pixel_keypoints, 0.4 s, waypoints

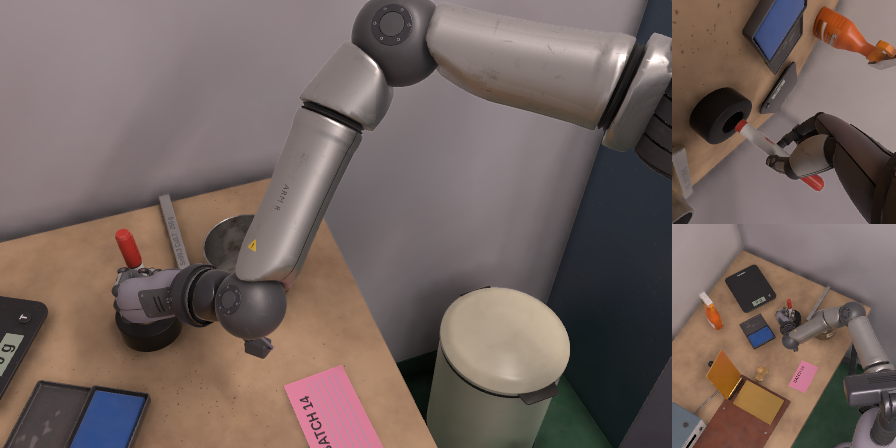R -228 64 853, -34 -33 88, -91 34 -22, 5, tips 13 28 104, 13 52 105, 6 38 53, -8 36 47. Camera 1525, 0 -70 -72

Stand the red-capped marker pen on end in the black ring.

R310658513309570506293576507t501509497i501492498m500500500r500499501
